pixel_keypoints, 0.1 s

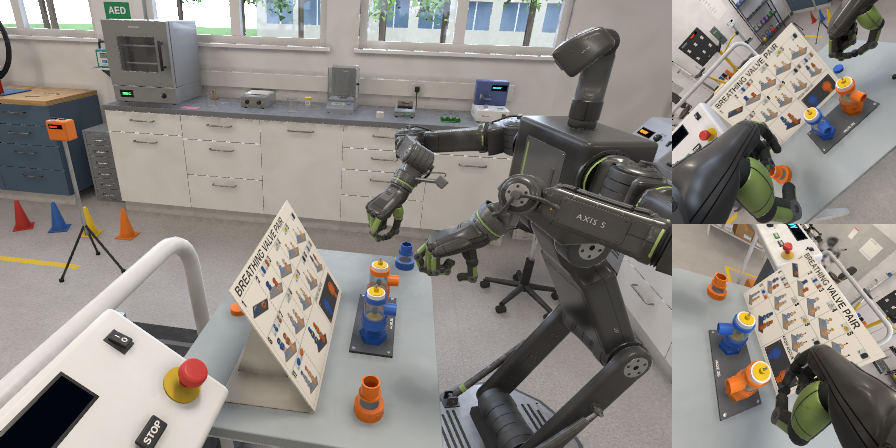R 123 42 1114, -3 90 43, -81 22 -53, 2, tips 18 34 107, 19 58 107, 6 45 65, -10 42 58, -22 41 52. L 208 107 840, -2 91 42, 95 15 -27, 27, tips 16 -18 106, 17 -76 107, 6 -44 74, -10 -40 66, -22 -39 60. Base. Camera 692, 3 -90 -43

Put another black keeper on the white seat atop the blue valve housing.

R548470454546536454541540457t500503499i500497498m500500500r500500500l500500500 L615497500619585500594578500i500500500m500500500r500501500l500500500 B500500500
